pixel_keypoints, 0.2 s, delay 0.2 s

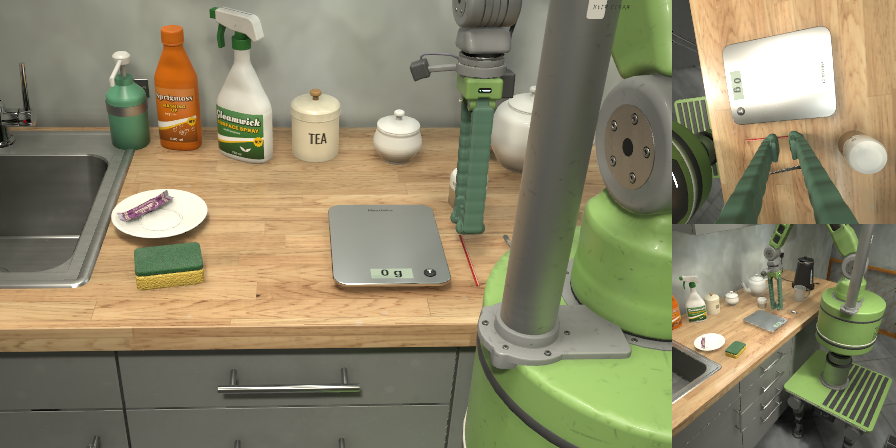R 199 -12 1258, -2 92 40, -7 -40 91, 19. Camera 707, 2 -85 -53

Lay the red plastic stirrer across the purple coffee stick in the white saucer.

R635390508
